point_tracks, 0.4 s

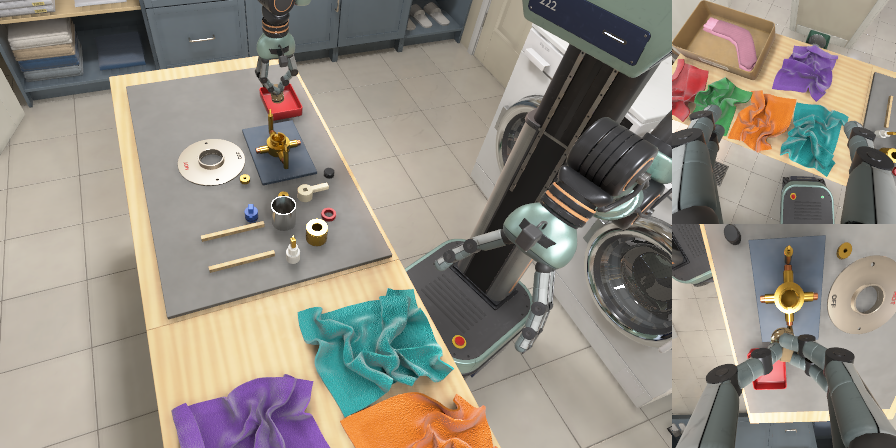R -148 -346 1207, -7 62 78, -93 24 -27, 0, tips 0 -9 144, 12 3 144, -12 11 146. L 200 102 649, -51 77 38, -62 -64 46, 126, tips 0 75 145, 12 -74 147, -12 -74 147. Base. Camera 933, 7 -62 -78
0: (275.0, 41.7, 1.113)
1: (280.1, 84.8, 1.210)
2: (272.4, 86.1, 1.204)
3: (0.000, -0.009, 0.144)
4: (0.012, 0.003, 0.144)
5: (-0.012, 0.011, 0.146)
10: (543.0, 230.5, 0.603)
11: (443.7, 261.6, 0.682)
12: (525.9, 338.8, 0.615)
13: (0.000, 0.075, 0.145)
14: (0.012, -0.074, 0.147)
15: (-0.012, -0.074, 0.147)
base: (0.000, 0.000, 0.000)

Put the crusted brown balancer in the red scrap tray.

0: (276.0, 38.2, 1.203)
1: (280.6, 78.6, 1.299)
2: (273.4, 79.7, 1.294)
3: (0.000, 0.015, 0.130)
4: (0.012, -0.004, 0.141)
5: (-0.012, -0.017, 0.130)
10: (542.8, 230.1, 0.603)
11: (443.6, 261.3, 0.682)
12: (525.8, 338.4, 0.615)
